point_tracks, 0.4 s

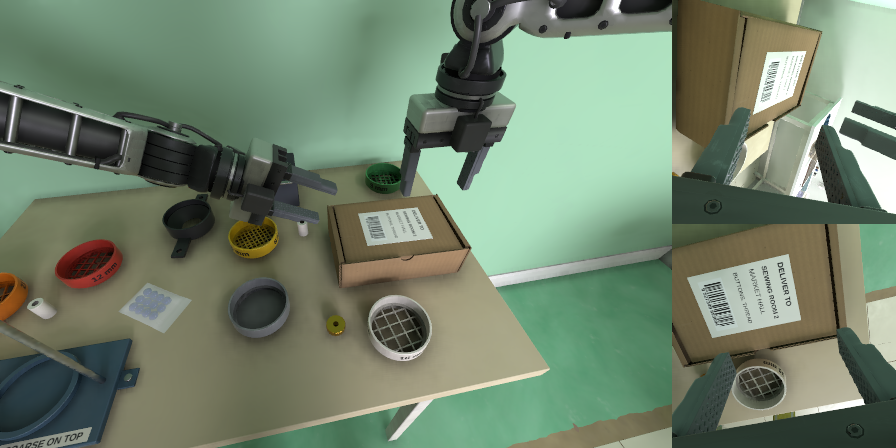R 145 -60 412, 0 70 71, 99 -12 12, 80. L -25 -33 436, 87 23 43, 46 -68 -57, 52. Base. Head 1 45. Camera 426, 0 -70 -71
0: (461.4, 98.2, 0.326)
1: (402.0, 185.4, 0.406)
2: (466.8, 178.7, 0.418)
10: (239.3, 178.1, 0.385)
11: (329.0, 183.8, 0.416)
12: (309.0, 217.6, 0.457)
base: (0.000, 0.000, 0.000)
head: (0.021, 0.789)

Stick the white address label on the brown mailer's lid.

0: (563.3, 76.7, 0.296)
1: (478.0, 175.8, 0.375)
2: (545.6, 168.6, 0.387)
10: (239.3, 178.6, 0.386)
11: (330.0, 182.4, 0.414)
12: (307.9, 219.6, 0.460)
head: (0.023, 0.788)
